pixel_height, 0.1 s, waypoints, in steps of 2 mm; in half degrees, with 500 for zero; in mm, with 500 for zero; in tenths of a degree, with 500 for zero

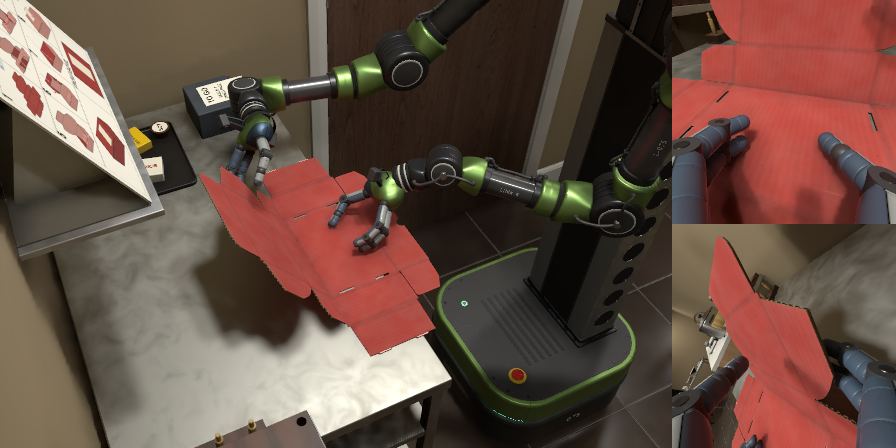R -179 1024 1047, -12 36 -92, -61 71 36, 71, tips 0 -45 146, 12 44 147, -12 42 146. L 22 1134 1022, -67 44 -60, -63 11 77, 70, tips 0 44 145, 12 -43 147, -12 -44 146. Base. Camera 2013, 0 74 68, 100 0 0

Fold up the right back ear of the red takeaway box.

R240178479512497508501t500500500i500500500m500502500 L348234435500500497499t500500500m500502500 B500500500
